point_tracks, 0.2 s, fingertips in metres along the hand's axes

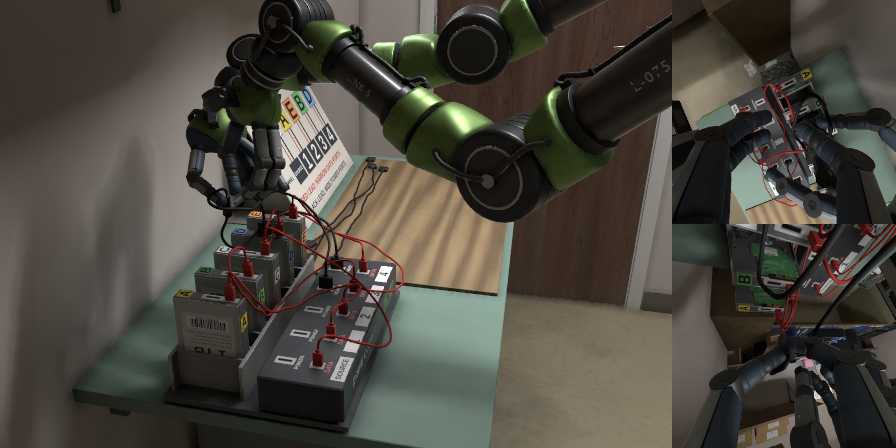R -161 -37 1061, 17 90 -39, 99 -15 7, 36, tips 0 -5 143, 12 10 142, -12 86 140. L -126 -52 1019, -12 98 18, -69 -21 69, 27, tips 0 22 146, 12 -21 147, -12 -21 146. Base. Camera 690, -2 -90 -43
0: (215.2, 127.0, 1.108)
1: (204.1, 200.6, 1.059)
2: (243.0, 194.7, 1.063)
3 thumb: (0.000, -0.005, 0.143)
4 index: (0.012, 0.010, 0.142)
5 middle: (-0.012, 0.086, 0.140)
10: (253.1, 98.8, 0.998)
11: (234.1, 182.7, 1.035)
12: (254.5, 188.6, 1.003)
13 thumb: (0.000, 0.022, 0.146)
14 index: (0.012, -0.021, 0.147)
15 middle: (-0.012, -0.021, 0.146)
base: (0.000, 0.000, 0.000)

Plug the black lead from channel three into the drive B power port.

0: (215.2, 127.0, 1.108)
1: (209.2, 199.8, 1.059)
2: (237.9, 195.5, 1.062)
3 thumb: (0.000, 0.007, 0.137)
4 index: (0.011, -0.012, 0.130)
5 middle: (-0.012, 0.087, 0.140)
10: (253.8, 91.6, 0.996)
11: (234.8, 176.0, 1.033)
12: (255.2, 181.7, 1.001)
13 thumb: (0.000, 0.023, 0.145)
14 index: (0.012, -0.022, 0.147)
